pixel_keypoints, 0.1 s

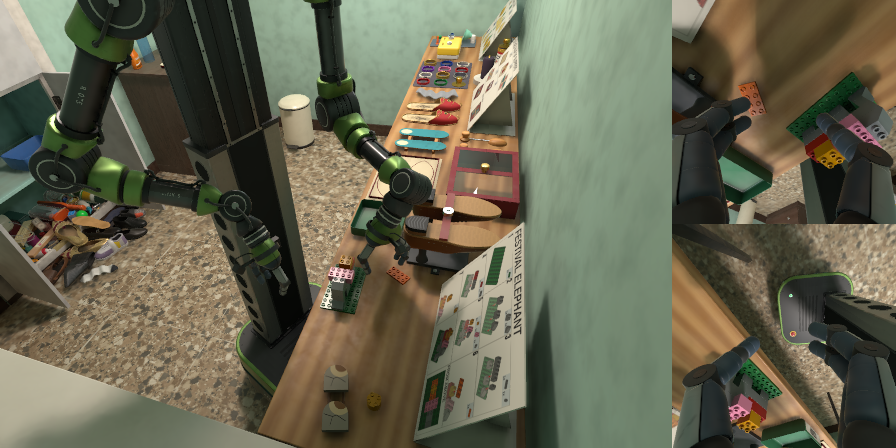R -162 153 1021, 8 74 66, -74 -40 54, 54, tips 0 -36 145, 12 35 146, -12 35 147. L 124 104 1032, 9 74 66, -92 31 -23, 72, tips 0 45 145, 12 -44 146, -12 -44 147. Base. Camera 869, -8 -75 -66

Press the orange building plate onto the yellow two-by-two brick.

R427539500445596502429578498t500500500i500500500m500501500 L555522532543582526567557536t500500500i500500500m500500500 B500500500
